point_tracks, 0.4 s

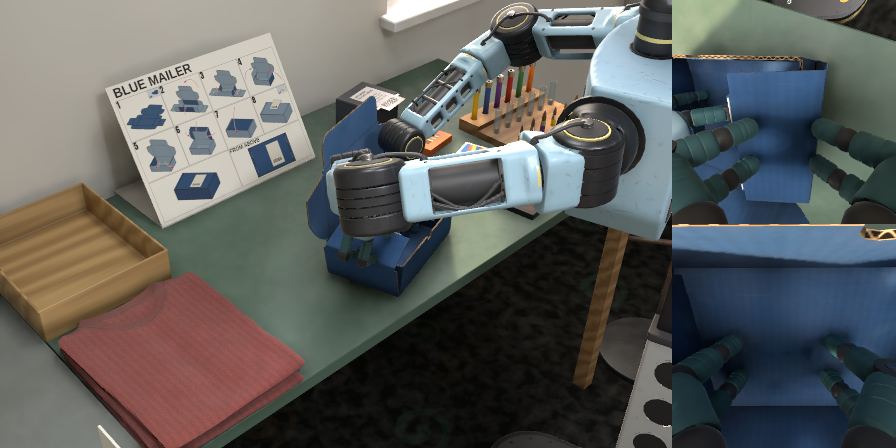R 121 26 1680, 0 82 58, -49 50 -71, 69, tips 19 -43 129, 19 42 129, -19 43 129, -19 -43 129. L 66 43 1535, 17 58 80, -46 76 -46, 40, tips 18 29 113, 19 -27 112, -19 -29 113, -19 30 114. Base. Camera 1807, 0 -82 -58
0: (398.2, 185.5, 1.611)
1: (405.0, 224.6, 1.712)
2: (385.5, 247.5, 1.649)
3: (0.019, -0.043, 0.129)
4: (0.019, 0.042, 0.129)
5: (-0.019, 0.043, 0.129)
6: (-0.019, -0.043, 0.129)
10: (361.7, 207.5, 1.440)
11: (364.0, 259.2, 1.522)
12: (378.3, 233.9, 1.549)
13: (0.018, 0.029, 0.113)
14: (0.019, -0.027, 0.112)
15: (-0.019, -0.029, 0.113)
16: (-0.019, 0.030, 0.114)
base: (0.000, 0.000, 0.000)

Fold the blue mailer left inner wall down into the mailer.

0: (397.8, 190.7, 1.619)
1: (404.9, 229.4, 1.720)
2: (385.4, 252.4, 1.657)
4: (0.019, 0.043, 0.129)
5: (-0.019, 0.044, 0.129)
6: (-0.019, -0.042, 0.129)
10: (362.3, 208.1, 1.444)
11: (360.7, 264.5, 1.519)
12: (378.8, 235.4, 1.554)
13: (0.019, 0.047, 0.117)
14: (0.019, -0.029, 0.113)
15: (-0.019, -0.034, 0.116)
16: (-0.019, 0.029, 0.114)
